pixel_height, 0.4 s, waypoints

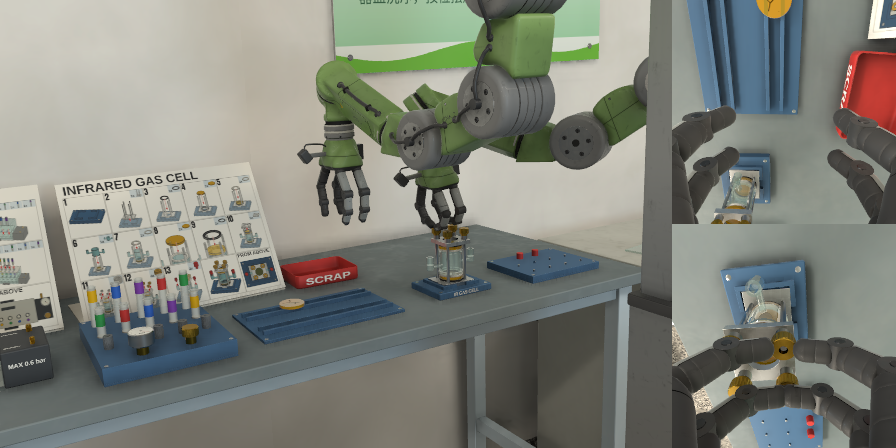R 205 339 1460, 12 99 5, -38 0 92, 12, tips 20 -14 131, 18 14 131, -18 5 129, -18 -5 129. L -1 288 1420, 0 100 0, -45 0 89, 74, tips 19 45 146, 18 -45 147, -18 -45 146, -18 45 146. Base. Camera 467, -1 21 98, 100 5 0

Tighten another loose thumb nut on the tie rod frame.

R443227128500513500488t499520485i501471479m500477481r500523482 L343212179500500500501t500500500i500500500m500500500r500501500 B500500500
